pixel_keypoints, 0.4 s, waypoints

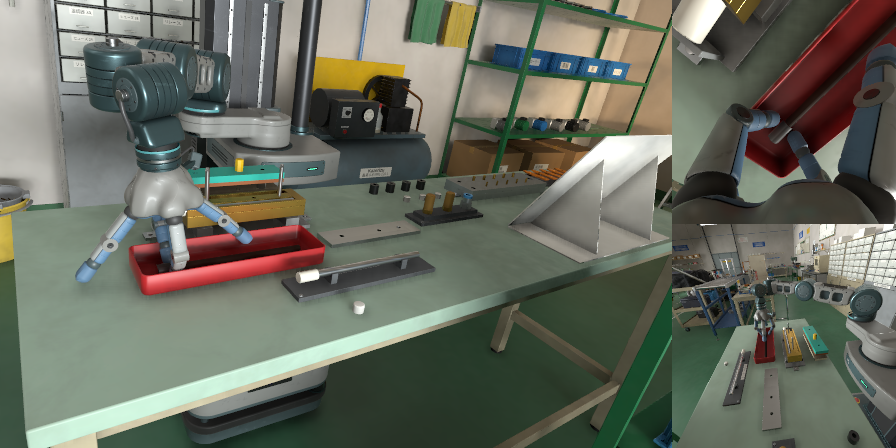R -255 59 735, -5 89 45, 53 41 -74, 23, tips 0 -21 157, 122 0 140, 0 21 157, -122 0 140. Base. Camera 404, 14 -91 -40

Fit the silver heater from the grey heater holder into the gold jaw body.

R334379458339484465347503458t500500500i501500499m500500500r498500498 B500500500
